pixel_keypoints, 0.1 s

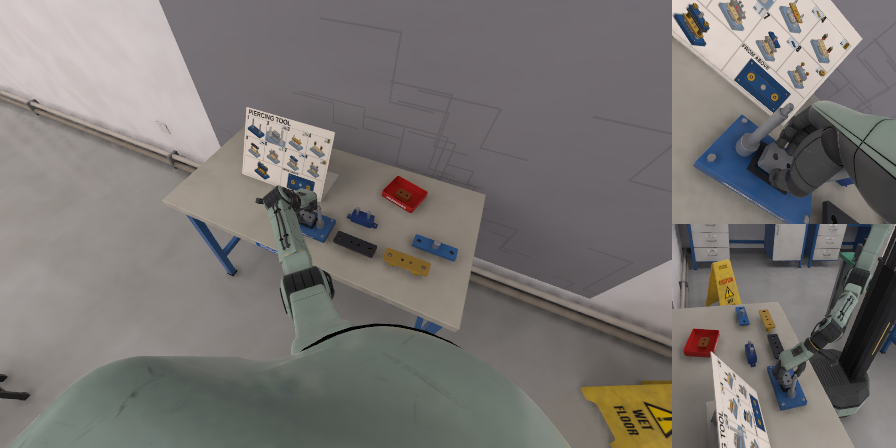R -123 -39 1076, 8 58 81, 42 -76 50, 34, tips 19 30 148, 31 82 150, 8 83 150, -13 52 67. Base. Camera 1713, 0 -59 -81

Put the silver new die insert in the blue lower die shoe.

R461454498466490502470479494t503529491i498484496m500485494r500500500 B500500500
